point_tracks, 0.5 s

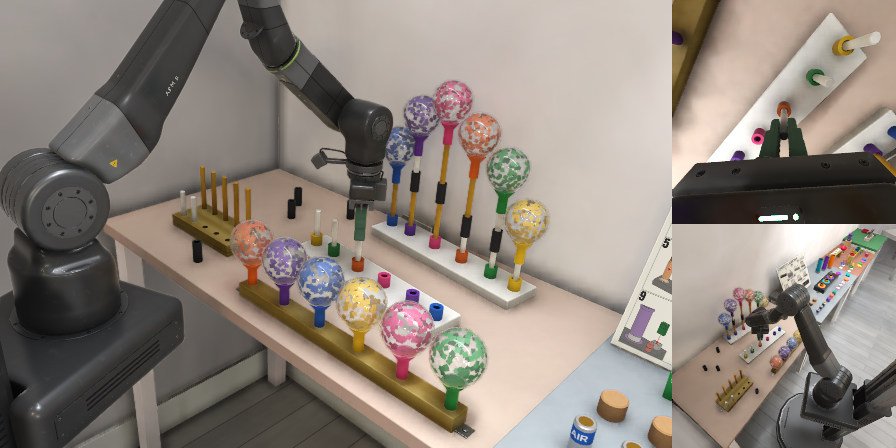R 47 17 1250, -4 90 43, 7 -43 90, 10. Base. Camera 661, 4 -90 -43
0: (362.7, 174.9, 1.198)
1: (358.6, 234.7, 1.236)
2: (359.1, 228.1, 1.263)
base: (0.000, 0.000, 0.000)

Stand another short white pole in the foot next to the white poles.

0: (361.4, 184.9, 1.207)
1: (357.5, 242.9, 1.250)
2: (357.9, 238.3, 1.268)
